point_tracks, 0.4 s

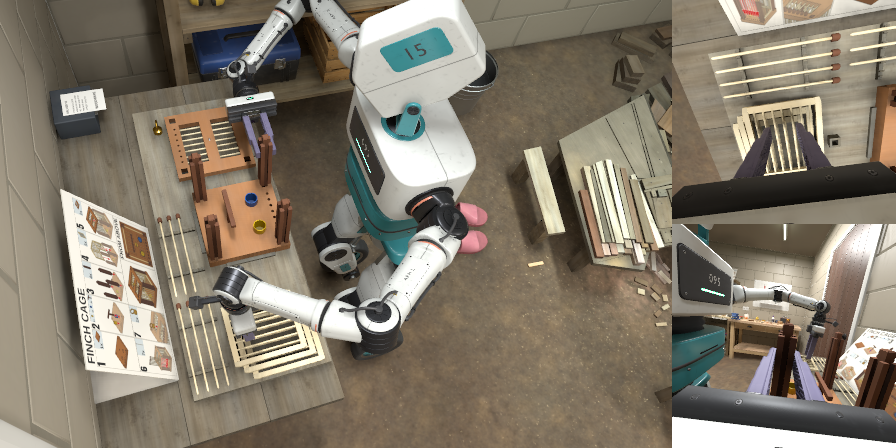R -180 -187 1518, 31 85 -42, -94 22 -25, 30. L -214 243 1427, -2 47 88, -31 -84 44, 46. Base. Camera 2328, 12 -47 -87
0: (252.1, 112.7, 1.568)
1: (273.5, 147.5, 1.524)
2: (254.5, 151.2, 1.512)
10: (239.3, 307.8, 1.320)
11: (242.1, 312.4, 1.441)
12: (248.8, 337.6, 1.412)
base: (0.000, 0.000, 0.000)

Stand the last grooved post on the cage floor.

0: (252.1, 116.1, 1.580)
1: (271.4, 151.1, 1.535)
2: (256.3, 154.1, 1.525)
10: (239.4, 312.4, 1.345)
11: (242.3, 316.5, 1.466)
12: (248.9, 341.4, 1.437)
